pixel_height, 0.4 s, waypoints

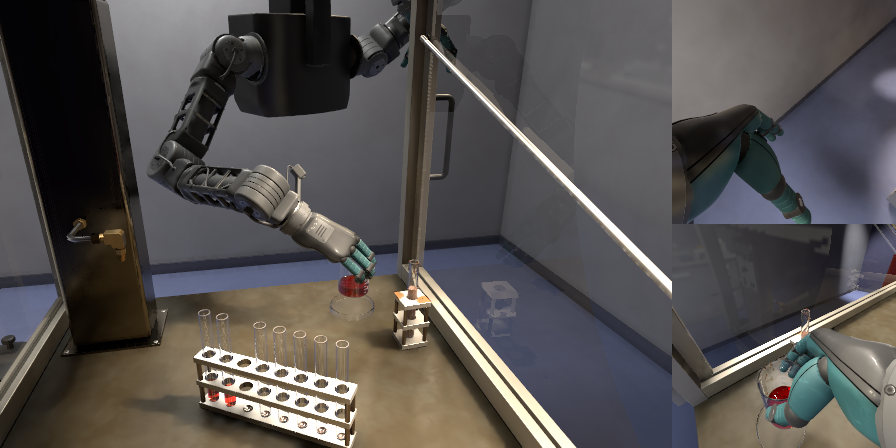R 34 391 803, 37 80 47, 77 2 -64, 51, tips 16 14 124, 21 80 125, 4 80 125, -12 74 122. L 233 57 1261, -9 99 -8, -100 -9 4, 96, tips 15 12 123, 21 -106 124, 4 -106 125, -13 -107 122. Camera 501, 0 36 93, 100 0 0

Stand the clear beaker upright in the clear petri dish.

R351267094501499499485t503543485i499474494m501485497r501497500 L426064445500500500500
